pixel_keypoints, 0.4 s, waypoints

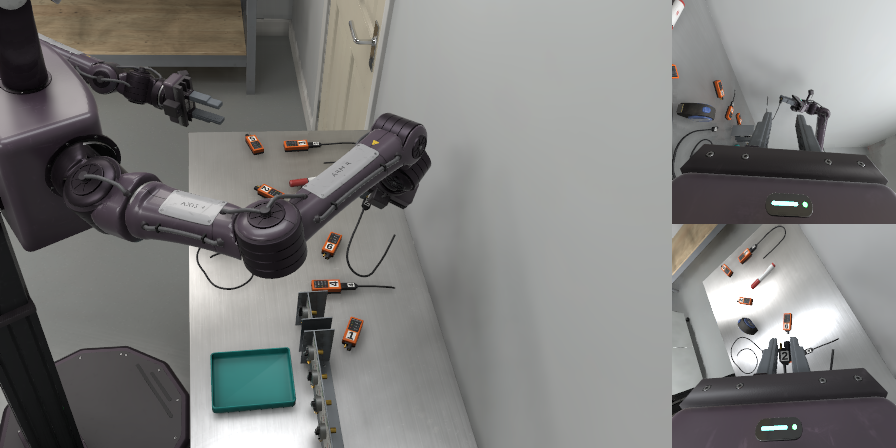R 70 -57 1351, -25 20 95, 89 43 14, 17. L -268 -252 1512, 91 32 -24, 3 -66 -75, 34. Base. Camera 1182, 10 -70 -71

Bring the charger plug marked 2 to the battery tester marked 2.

R510396529484384523490394524 L343314497387322497389350497 B500500500
